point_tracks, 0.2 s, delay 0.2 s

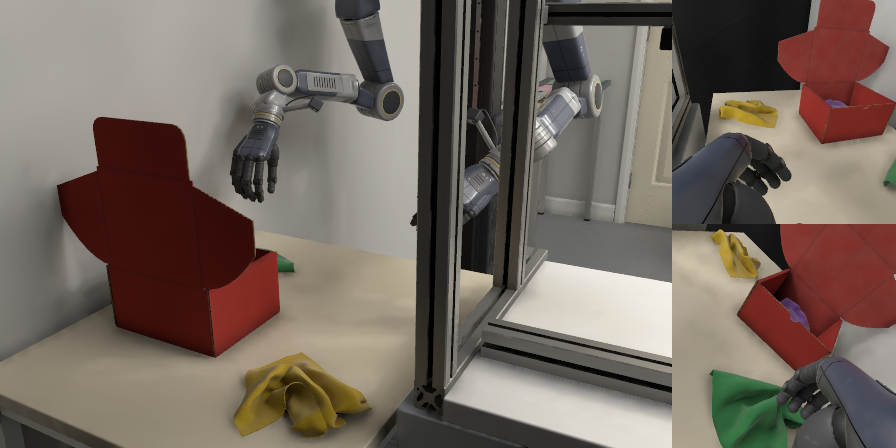R -148 -67 1400, 3 94 34, -36 33 -87, 43, tips 15 18 124, 21 76 125, 4 76 125, -13 76 122, -28 79 110. L 162 -9 1231, -60 62 51, 49 -21 85, 43, tips 15 -18 124, 21 -76 125, 4 -76 125, -13 -76 122, -28 -79 110. Base. Camera 549, -3 -94 -34
0: (259.8, 133.1, 1.359)
1: (270.3, 186.1, 1.428)
2: (256.3, 194.8, 1.372)
3: (0.015, 0.018, 0.124)
4: (0.021, 0.076, 0.125)
5: (0.004, 0.076, 0.125)
6: (-0.013, 0.076, 0.122)
7: (-0.028, 0.079, 0.110)
10: (470.7, 174.7, 1.170)
11: (430.7, 214.4, 1.257)
12: (417.5, 221.6, 1.204)
13: (0.015, -0.018, 0.124)
14: (0.021, -0.076, 0.125)
15: (0.004, -0.076, 0.125)
16: (-0.013, -0.076, 0.122)
17: (-0.028, -0.079, 0.110)
base: (0.000, 0.000, 0.000)

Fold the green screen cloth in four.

0: (252.1, 124.0, 1.377)
1: (263.9, 177.3, 1.441)
2: (248.0, 184.3, 1.395)
3: (0.015, 0.021, 0.124)
4: (0.021, 0.074, 0.125)
5: (0.004, 0.075, 0.125)
7: (-0.028, 0.078, 0.110)
10: (446.3, 168.5, 1.179)
11: (420.5, 215.5, 1.265)
12: (403.7, 221.3, 1.222)
13: (0.015, -0.021, 0.124)
14: (0.021, -0.074, 0.125)
15: (0.004, -0.074, 0.125)
16: (-0.013, -0.075, 0.122)
17: (-0.027, -0.077, 0.110)
